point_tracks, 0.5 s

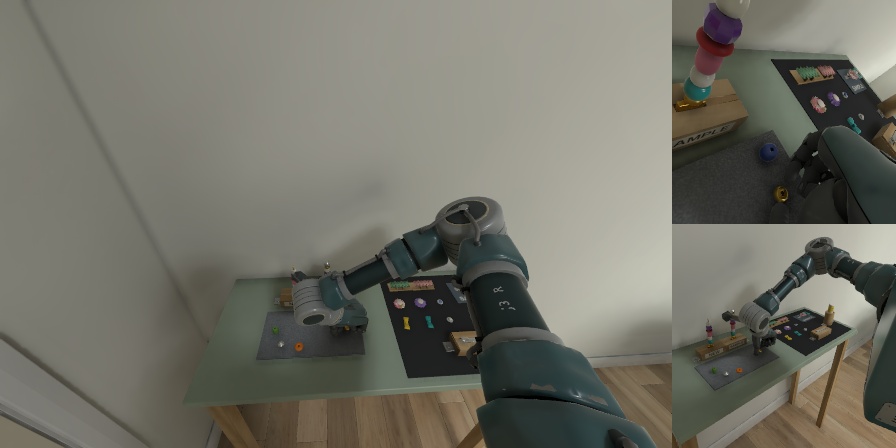R 30 284 611, 1 85 53, 84 -30 46, 13, tips 17 27 106, 18 67 107, 6 44 74, -10 40 66, -21 39 59. Base. Camera 574, 0 -85 -53
0: (346.8, 297.6, 0.548)
1: (340.9, 330.2, 0.604)
2: (350.9, 324.0, 0.619)
3: (0.017, 0.027, 0.106)
4: (0.018, 0.067, 0.107)
5: (0.006, 0.044, 0.074)
6: (-0.010, 0.040, 0.066)
7: (-0.021, 0.039, 0.059)
base: (0.000, 0.000, 0.000)

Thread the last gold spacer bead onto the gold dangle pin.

0: (347.6, 300.2, 0.553)
1: (342.3, 332.0, 0.610)
2: (351.0, 326.5, 0.623)
3: (0.017, 0.032, 0.106)
4: (0.018, 0.063, 0.107)
